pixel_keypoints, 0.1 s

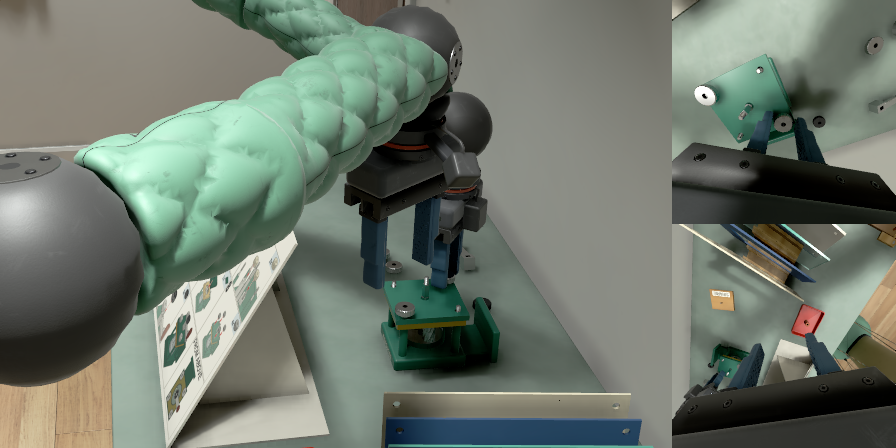R 61 37 1079, -3 88 47, -72 31 -63, 58. L 146 63 1494, -2 88 47, 46 -41 79, 31. Camera 845, 2 -89 -46

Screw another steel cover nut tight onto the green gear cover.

R568385500 L614449500606555502610584498
